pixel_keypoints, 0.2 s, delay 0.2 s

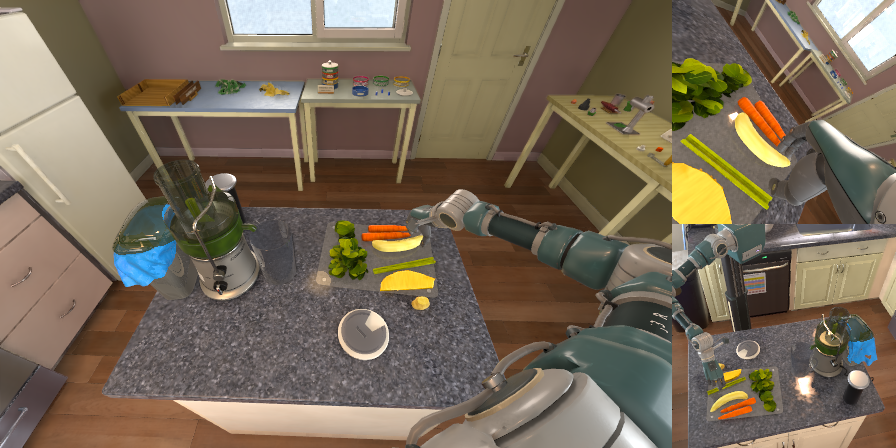R 248 37 819, 10 69 72, -31 -67 68, 39, tips 15 20 125, 24 74 125, 6 74 125, -10 40 66, -22 39 60. Base. Head -28 45. Camera 725, 0 -71 -71

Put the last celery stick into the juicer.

R605495531600550521590526528t500500500i500499500r500500500l500499500 B500500500
